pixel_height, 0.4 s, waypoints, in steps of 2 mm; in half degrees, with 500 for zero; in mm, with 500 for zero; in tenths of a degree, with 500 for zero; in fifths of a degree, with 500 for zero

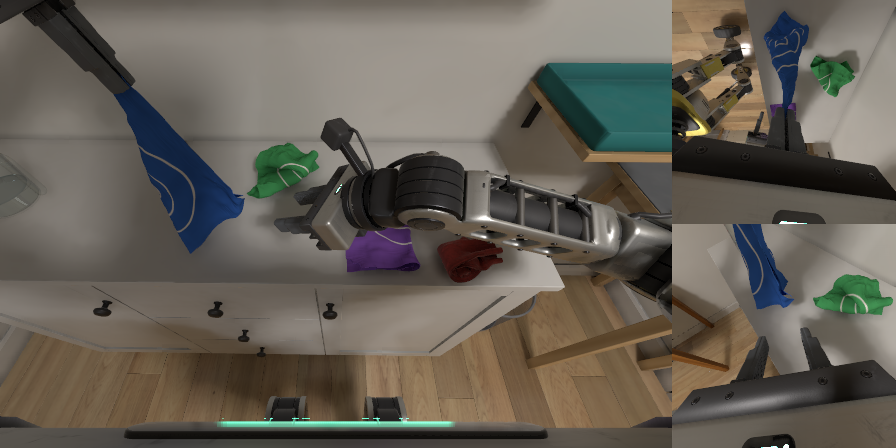R -63 324 256, -74 58 35, 43 1 90, 46. L -245 156 312, 30 95 0, 26 -8 96, 2. Base. Head 0 54. Camera 1286, 0 81 58, 100 0 0

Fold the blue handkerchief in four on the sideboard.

R293210481 L115077565500500500499
